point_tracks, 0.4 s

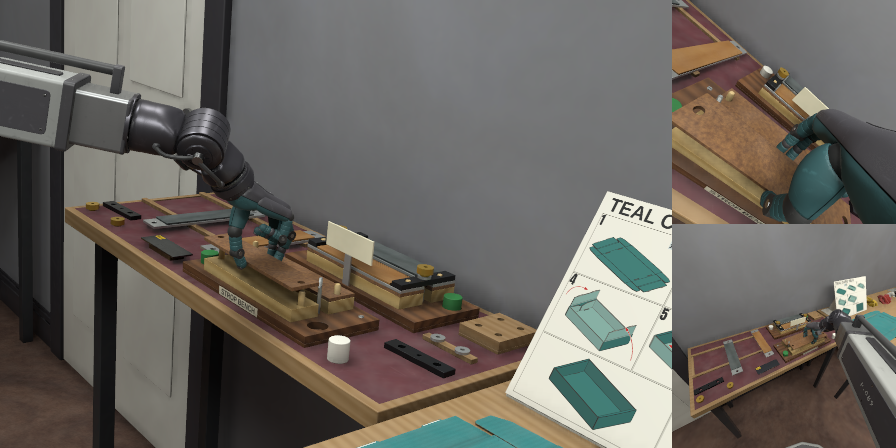R -119 51 1399, -6 95 30, 79 -15 60, 45, tips 15 16 122, 24 76 123, 7 76 123, -8 28 64, -17 31 57. Base. Camera 527, 9 -96 -28
0: (261.2, 181.4, 1.362)
1: (241.0, 259.3, 1.379)
2: (276.0, 252.3, 1.418)
3: (0.015, 0.016, 0.122)
4: (0.024, 0.076, 0.123)
5: (0.007, 0.076, 0.123)
6: (-0.008, 0.028, 0.064)
7: (-0.017, 0.031, 0.057)
base: (0.000, 0.000, 0.000)

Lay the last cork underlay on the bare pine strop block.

0: (261.8, 183.5, 1.365)
1: (245.8, 260.4, 1.386)
2: (272.7, 254.9, 1.417)
3: (0.016, 0.032, 0.119)
4: (0.023, 0.067, 0.122)
5: (0.006, 0.067, 0.121)
6: (-0.008, 0.028, 0.063)
